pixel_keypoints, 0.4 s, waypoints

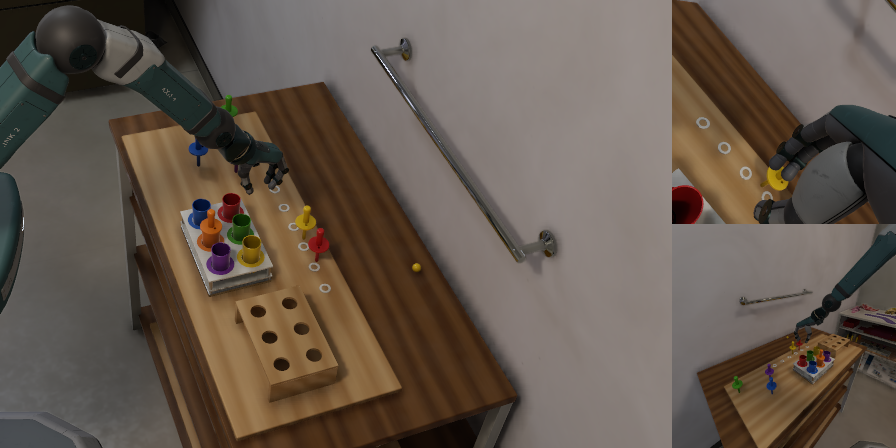R -152 -79 1890, -10 68 72, 83 -34 44, 30, tips 15 24 124, 24 69 125, 7 69 125. Base. Camera 2302, 10 -68 -72

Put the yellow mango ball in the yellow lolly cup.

R438381497423454497447441498t500499500i500500500m500500500
